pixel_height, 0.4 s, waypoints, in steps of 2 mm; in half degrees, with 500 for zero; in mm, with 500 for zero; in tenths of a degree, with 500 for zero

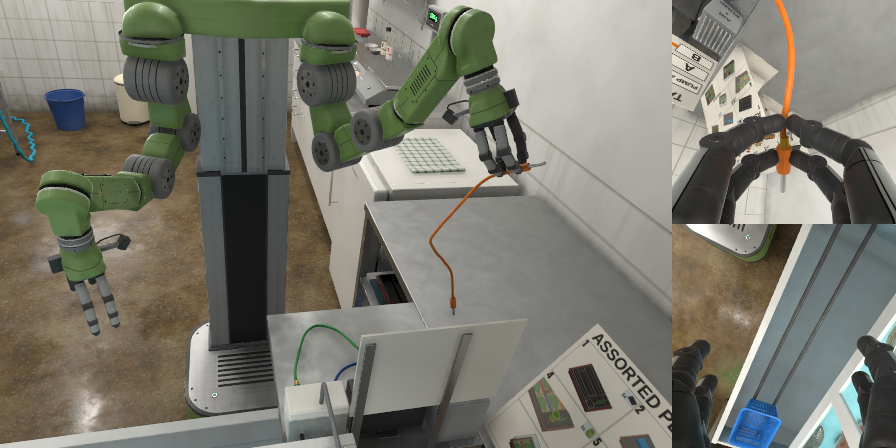R -433 712 726, 0 100 1, 62 0 -79, 126, tips 18 -74 147, 18 74 147, -18 74 147, -18 -74 147. L 353 379 801, 44 83 -33, 59 0 81, 0, tips 18 8 145, 18 -6 145, -18 -11 146, -18 12 146. Base. Camera 1694, 5 55 83, 100 -8 0

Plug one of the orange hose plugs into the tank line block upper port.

R092302491500500500500i500500500m500500500r500500500 L451233590514506517500t500467476i500544463m500546463r500452463 B500500500
